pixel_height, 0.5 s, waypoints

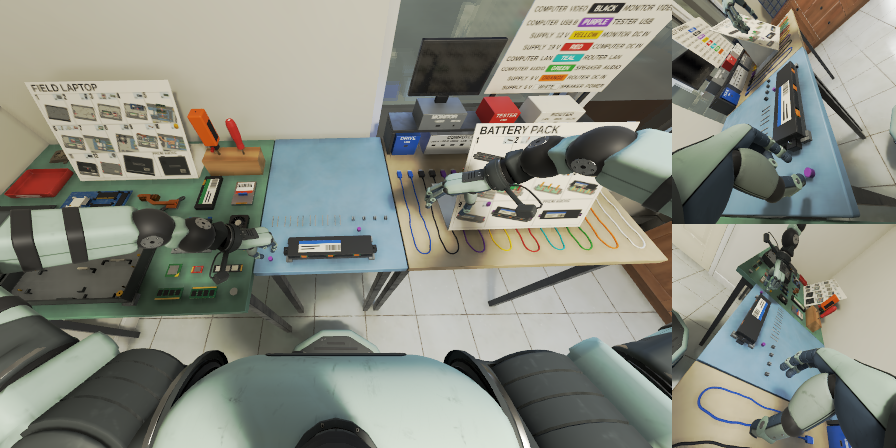R 269 445 323, 0 100 -1, -94 0 35, 67, tips 12 0 104, 20 79 105, 5 79 105, -8 34 55. L -190 563 256, 0 100 0, -85 0 -53, 10, tips 13 -23 104, 12 -56 105, 5 -36 62, -8 -34 56. Base. Head 0 58. Camera 608, 0 85 53, 100 0 0

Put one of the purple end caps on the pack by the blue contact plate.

R445206164500500500499t500499500i500501500m500500500r500500499 L269257010500500500499t500500500i500500500m499500500r500499500 B500500500
